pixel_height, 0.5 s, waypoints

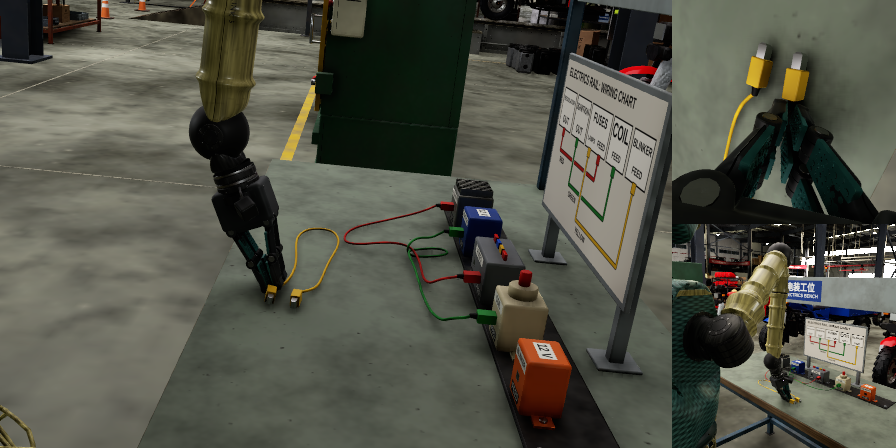R -55 455 1094, 40 92 -5, -91 40 11, 6. Camera 477, 3 32 95, 100 -9 0

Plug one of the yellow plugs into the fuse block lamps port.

R271265038500500500494
